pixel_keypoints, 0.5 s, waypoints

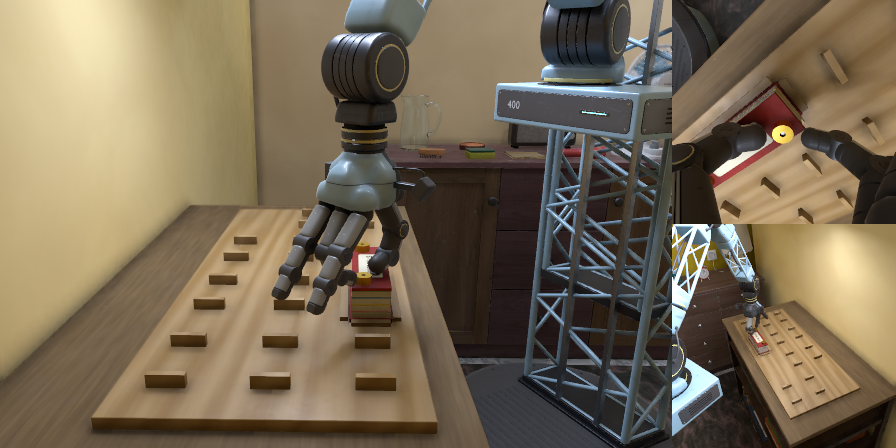R 37 72 781, 1 96 29, -68 22 -70, 34, tips 0 -30 157, 30 121 160, 0 28 160, -30 122 159. Base. Camera 367, 0 -96 -28

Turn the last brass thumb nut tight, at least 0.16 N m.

R527366471538495471514507474t500501500i500504497m500499500r500502498 B500500500
